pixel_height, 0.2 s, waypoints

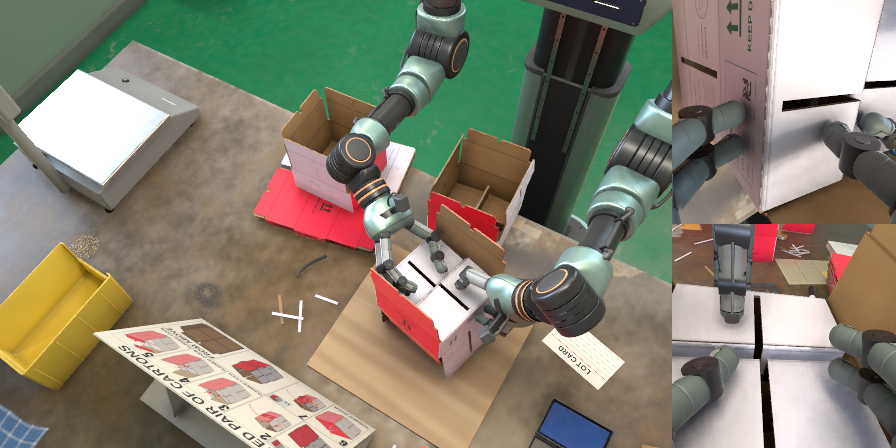R 37 944 456, 48 38 -79, -77 -25 -58, 56, tips 0 -37 146, 12 36 147, -12 36 146. L 120 966 416, -40 83 39, -58 -56 59, 48, tips 0 33 146, 12 -32 147, -12 -32 146. Base. Camera 1151, -10 85 51, 99 12 0

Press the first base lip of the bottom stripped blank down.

R417273203510504506501t500500500i500500500m500500500 L473299183500501498501t500500500i500500500m500501501
